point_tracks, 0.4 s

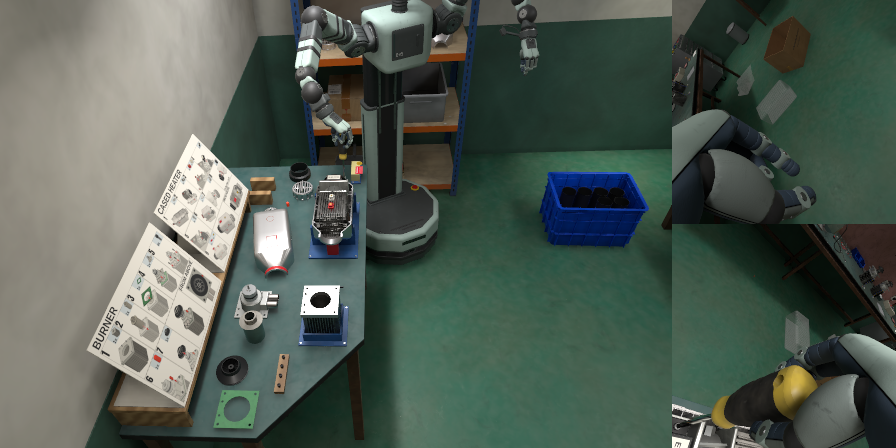R 21 -275 1695, 5 77 64, 88 28 -39, 22, tips 10 20 104, 20 57 105, 5 52 104, -8 36 47. L 722 -586 1888, 8 72 69, -8 -68 72, 5, tips 13 -26 104, 13 -52 106, 5 -36 63, -9 -34 56. Base. Camera 2060, -7 -73 -68
0: (339.7, 111.4, 1.618)
1: (335.7, 141.8, 1.703)
2: (346.6, 144.5, 1.686)
3: (0.010, 0.020, 0.104)
4: (0.020, 0.057, 0.105)
5: (0.005, 0.052, 0.104)
6: (-0.008, 0.036, 0.047)
10: (529.2, 39.7, 1.805)
11: (522.0, 68.8, 1.897)
12: (524.4, 71.8, 1.879)
13: (0.013, -0.026, 0.104)
14: (0.013, -0.052, 0.106)
15: (0.005, -0.036, 0.063)
16: (-0.009, -0.034, 0.056)
base: (0.000, 0.000, 0.000)

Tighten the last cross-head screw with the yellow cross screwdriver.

0: (339.9, 112.8, 1.618)
1: (339.9, 141.4, 1.709)
2: (340.9, 145.8, 1.689)
3: (0.015, 0.041, 0.099)
4: (0.017, 0.040, 0.100)
5: (0.006, 0.049, 0.103)
10: (529.2, 39.7, 1.805)
11: (522.1, 68.8, 1.897)
12: (524.4, 71.8, 1.879)
13: (0.013, -0.026, 0.105)
14: (0.013, -0.052, 0.105)
15: (0.005, -0.037, 0.063)
